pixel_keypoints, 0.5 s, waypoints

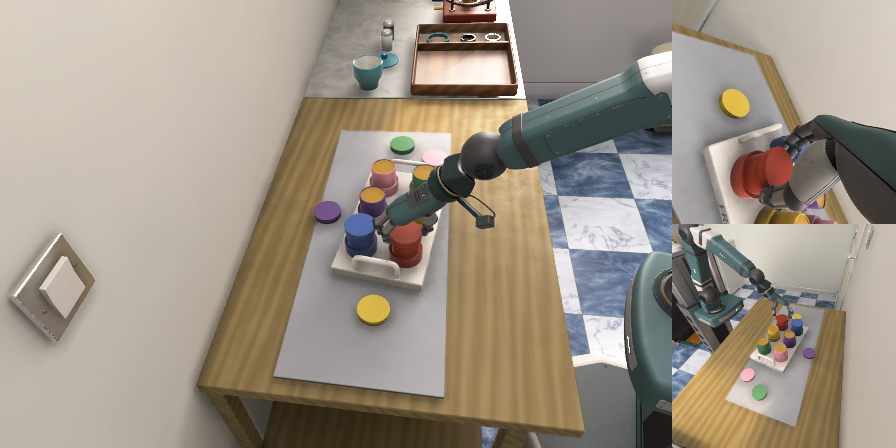R 135 18 944, 6 46 88, -99 13 0, 54, tips 15 12 124, 22 81 125, 4 82 125. Base. Camera 806, -10 -69 -72

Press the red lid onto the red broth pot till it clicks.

R573466501596507501542518501t500484499i500515500m500515500 B500500500
